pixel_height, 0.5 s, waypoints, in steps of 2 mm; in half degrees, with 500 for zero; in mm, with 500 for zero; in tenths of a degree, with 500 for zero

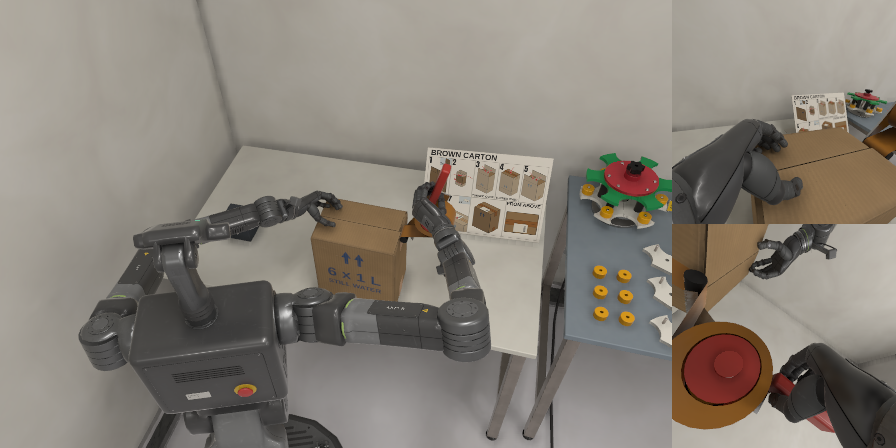R 189 1021 1054, 37 -2 93, -92 -17 36, 16, tips 20 29 124, 21 60 125, 5 60 125, -13 58 120, -28 58 109. L -93 1178 1144, 71 70 -10, -31 19 -93, 51, tips 19 -17 124, 21 -83 125, 4 -83 125, -11 -96 121, -25 -90 109. Base. Camera 2228, -5 73 68, 100 7 0

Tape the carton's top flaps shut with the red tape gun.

R412184614486499460485t502531487i499486495m500494498r501496499l500500500 L333216522499500501505t496506500i500500500m500500500r499500500l498499500 B500500500
